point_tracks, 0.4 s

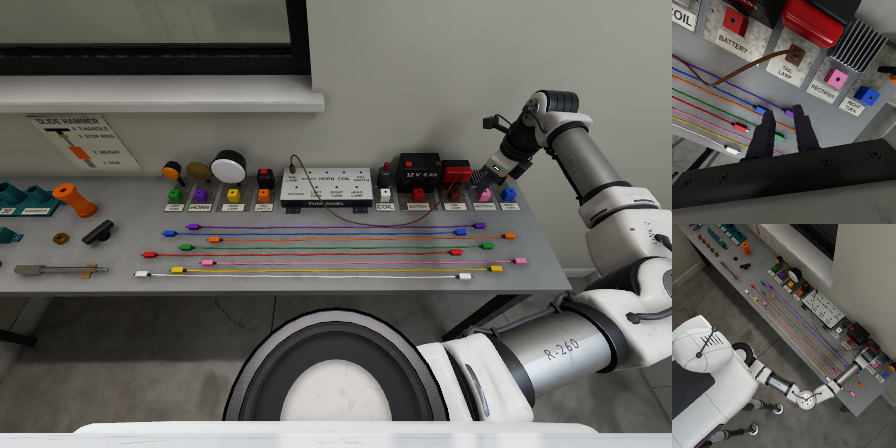R 376 -97 696, -6 50 87, 77 -53 36, 24. Base. Head 0 55. Camera 1450, 0 -57 -82
0: (513.0, 150.5, 0.592)
1: (478.5, 189.0, 0.688)
2: (488.4, 180.7, 0.703)
base: (0.000, 0.000, 0.000)
head: (0.000, 0.959)

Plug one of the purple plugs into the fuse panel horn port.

0: (487.7, 150.8, 0.610)
1: (480.9, 197.2, 0.682)
2: (485.2, 185.9, 0.703)
head: (-0.002, 0.959)
